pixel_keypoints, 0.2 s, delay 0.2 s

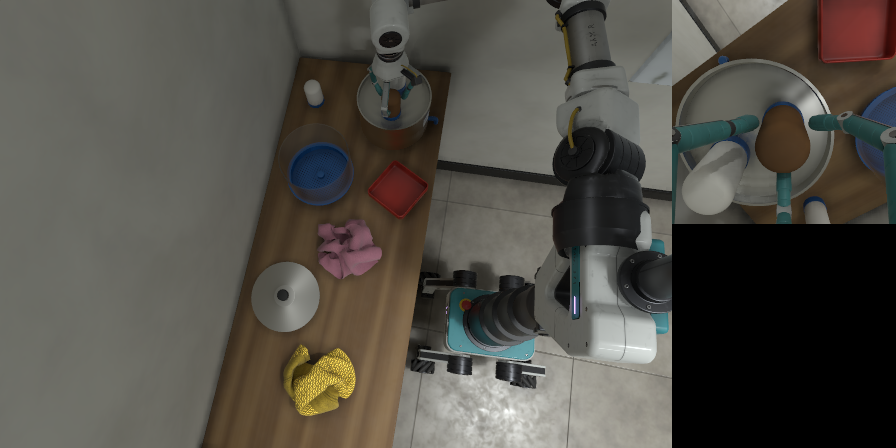R 146 -329 1203, 13 27 96, -96 28 5, 56, tips 0 -35 200, 30 17 199, -30 17 199. Base. Camera 1276, -12 -26 -96

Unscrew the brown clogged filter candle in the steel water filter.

R553275500562310500545319499t500521496i477487494m523487494 B500500500
